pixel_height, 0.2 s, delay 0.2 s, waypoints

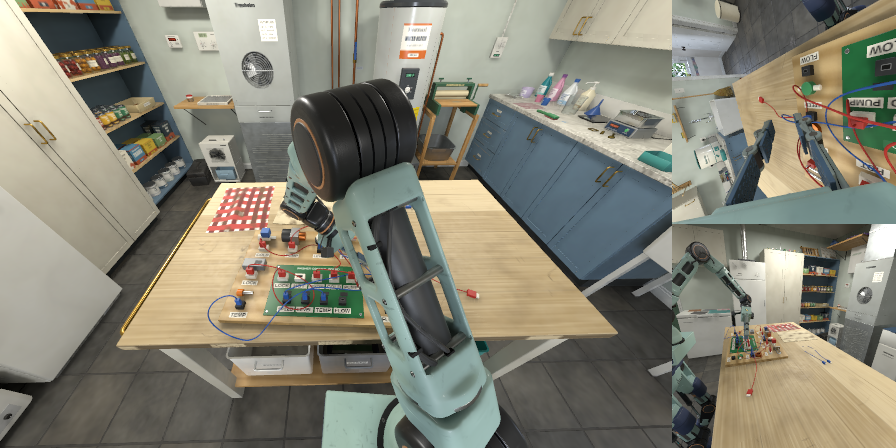R 117 516 410, 75 66 -9, -67 74 -11, 36. Base. Camera 673, 0 68 74, 100 0 0

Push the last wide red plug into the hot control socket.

R399260157533532494500 B500500500
